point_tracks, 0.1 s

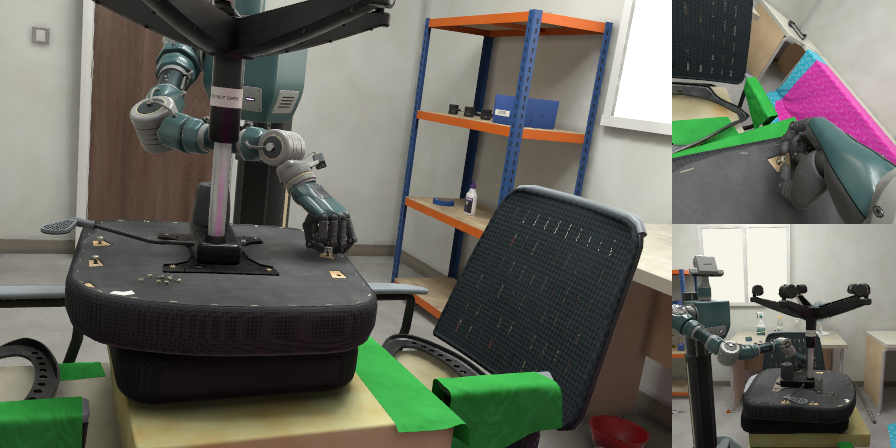R -15 59 1288, -4 99 16, 84 12 -54, 4, tips 13 32 106, 24 59 108, 6 45 76, -10 41 68, -21 40 61. Camera 1144, 11 -97 -21
0: (329.6, 191.0, 1.270)
1: (321.7, 253.4, 1.295)
2: (332.5, 255.3, 1.282)
3: (0.013, 0.032, 0.106)
4: (0.024, 0.059, 0.108)
5: (0.006, 0.045, 0.076)
6: (-0.010, 0.041, 0.068)
7: (-0.021, 0.040, 0.061)

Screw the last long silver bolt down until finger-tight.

0: (329.5, 191.1, 1.269)
1: (322.5, 253.6, 1.293)
2: (331.5, 255.2, 1.282)
3: (0.008, 0.035, 0.106)
4: (0.027, 0.055, 0.108)
7: (-0.021, 0.040, 0.060)
